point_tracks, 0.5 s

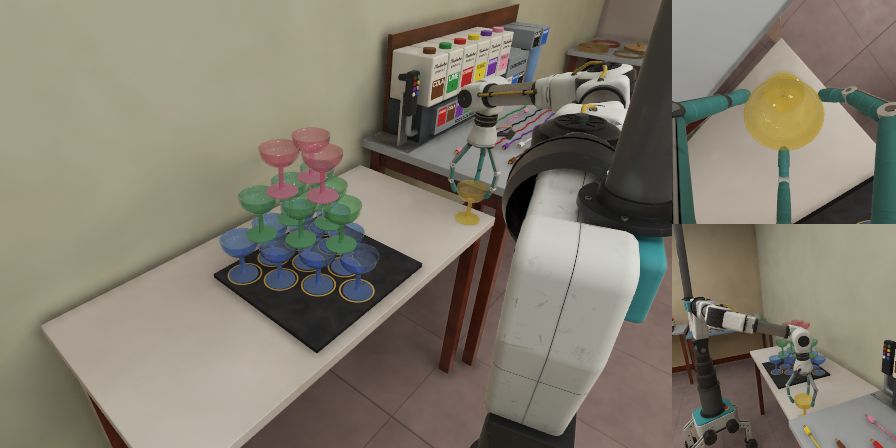R 413 -109 1378, 0 84 55, -45 48 -75, 90, tips 0 -50 199, 44 26 199, -46 26 200. Base. Camera 771, 0 -84 -55
0: (478.8, 150.3, 1.312)
1: (475.8, 179.5, 1.419)
2: (467.5, 195.1, 1.337)
3: (0.000, -0.050, 0.199)
4: (0.044, 0.026, 0.199)
5: (-0.046, 0.026, 0.200)
base: (0.000, 0.000, 0.000)

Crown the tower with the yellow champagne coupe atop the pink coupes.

0: (481.3, 135.9, 1.289)
1: (477.4, 168.0, 1.388)
2: (470.6, 180.2, 1.320)
3: (0.000, -0.042, 0.199)
4: (0.034, 0.020, 0.199)
5: (-0.035, 0.020, 0.199)
